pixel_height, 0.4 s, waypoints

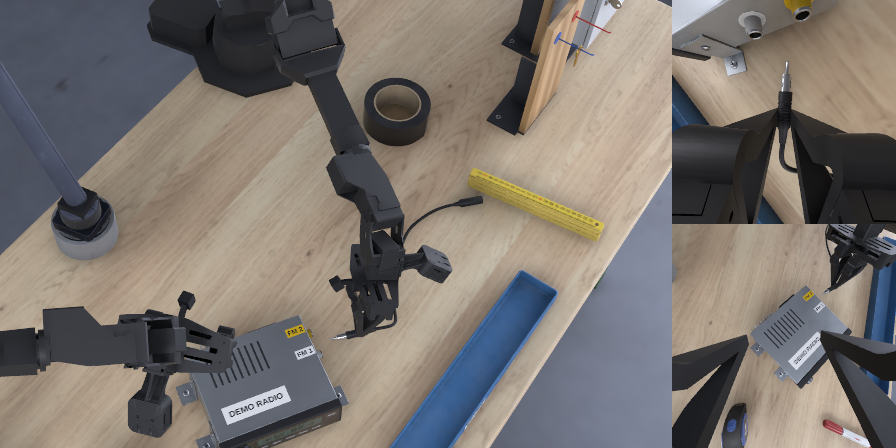R -128 1268 662, 29 84 47, 94 -16 -30, 66. L 92 1437 774, -9 92 -37, -15 36 92, 10. Camera 1481, 3 83 56, 100 -4 0

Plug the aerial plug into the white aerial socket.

R202338213 L360333041499482510490
